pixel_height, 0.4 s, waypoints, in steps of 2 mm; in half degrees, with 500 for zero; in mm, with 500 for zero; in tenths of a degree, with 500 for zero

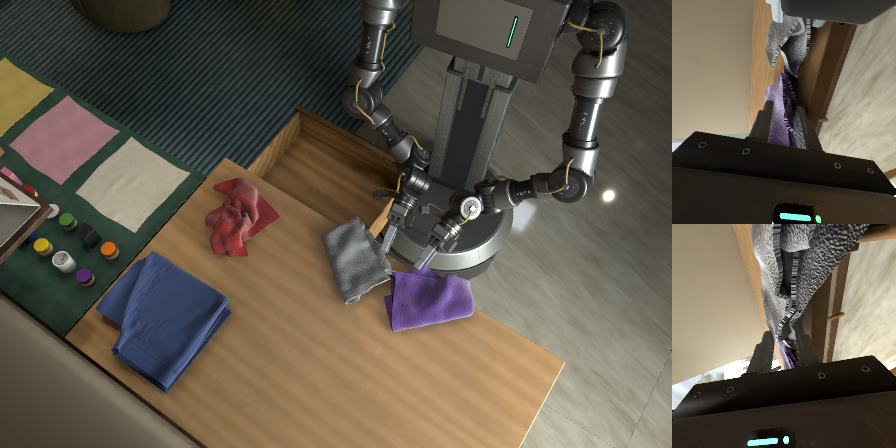R 95 1644 765, -41 35 -85, 13 94 32, 29. L 188 1645 708, -61 34 -71, 25 94 24, 30. Base. Camera 2482, -2 89 46, 100 3 0

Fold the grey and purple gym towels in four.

R382248419500500500497 L417267419500500500500 B500500500
